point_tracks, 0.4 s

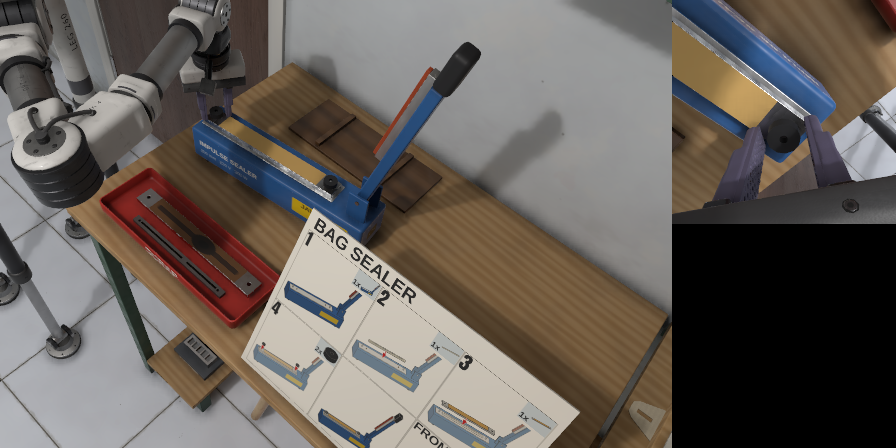R -229 -217 1141, -9 58 81, -95 19 -24, 35. Base. Camera 1725, 9 -59 -81
0: (210.1, 59.1, 1.044)
1: (229.2, 107.6, 1.148)
2: (200.7, 111.6, 1.135)
base: (0.000, 0.000, 0.000)

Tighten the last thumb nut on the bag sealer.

0: (210.0, 59.2, 1.044)
1: (220.7, 100.5, 1.157)
2: (209.4, 119.1, 1.125)
